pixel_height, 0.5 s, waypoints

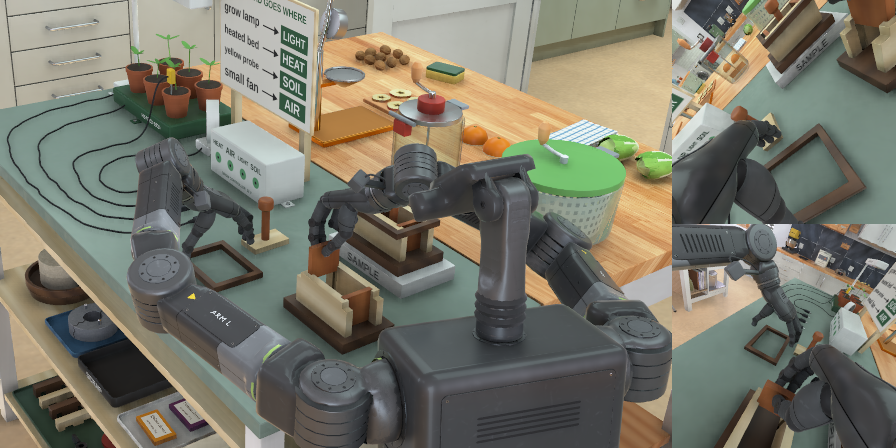R 21 824 1456, -30 95 -11, -65 -11 76, 5, tips 17 40 122, 22 61 124, 3 59 122, -10 40 66, -21 39 60. L -171 903 1578, -4 100 6, -80 0 -59, 96, tips 15 19 119, 21 -112 120, 4 -113 121, -12 -114 117, -28 -111 97. Base. Camera 947, 2 47 88, 100 -5 0

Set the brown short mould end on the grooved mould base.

R323264088499499500495t501510496i499494498m501496498r500500500l500500500 L217247043t500500500i500500500m500501501r500500500l500500500 B500500500
